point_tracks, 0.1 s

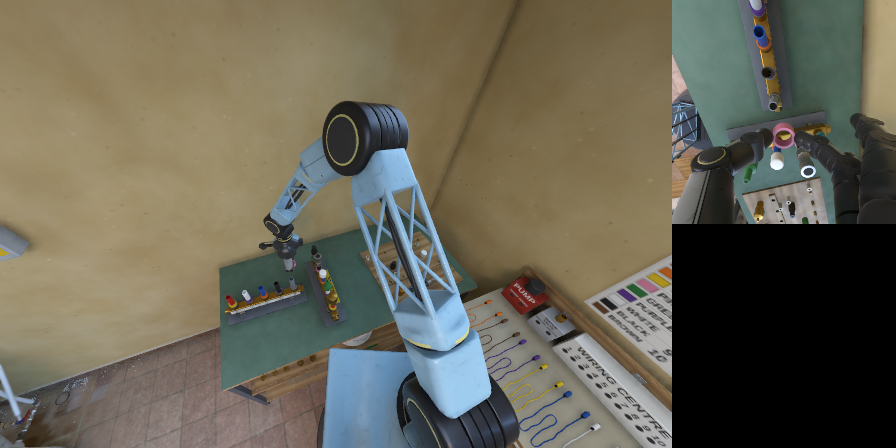R -195 164 975, -1 65 76, -12 -75 65, 26, tips 0 -26 176, 30 95 176, 0 23 178, -30 95 176. Base. Head 3 47. Camera 1103, 0 -68 -73
0: (286.0, 244.7, 0.884)
1: (290.2, 265.3, 0.960)
2: (290.4, 256.1, 0.990)
3: (0.000, -0.026, 0.176)
4: (0.030, 0.095, 0.176)
5: (0.000, 0.023, 0.178)
6: (-0.030, 0.095, 0.176)
base: (0.000, 0.000, 0.000)
head: (0.054, 0.820)

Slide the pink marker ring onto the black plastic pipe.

0: (273.8, 251.9, 0.877)
1: (279.4, 270.5, 0.959)
2: (278.9, 264.2, 0.978)
3: (0.000, -0.019, 0.174)
5: (0.000, 0.011, 0.174)
